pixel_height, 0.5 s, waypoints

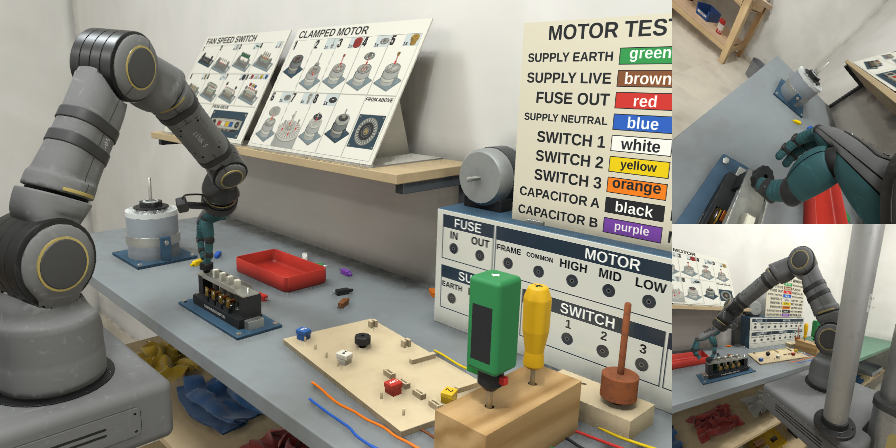R -246 350 1200, 0 100 -1, -40 1 92, 32, tips 22 17 104, 20 62 105, 5 62 105. Base. Camera 442, 0 23 97, 100 0 0

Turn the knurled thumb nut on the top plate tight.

R204260086501500500479t490511499i500500500m500500500 B500500500
